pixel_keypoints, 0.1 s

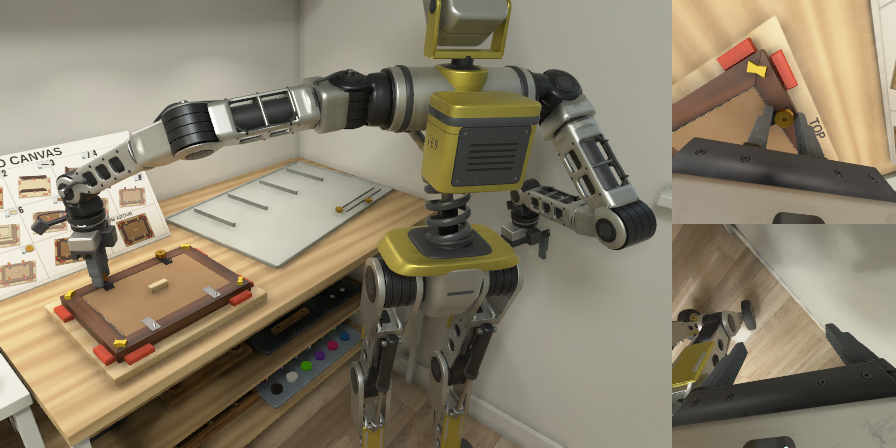R 511 100 1262, 16 86 48, 94 -29 20, 110. L -503 110 991, -3 89 46, -15 -46 88, 31. Base. Camera 637, 4 -89 -46

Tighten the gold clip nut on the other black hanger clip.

R686497500 L254501500263568495268584504 B500500500
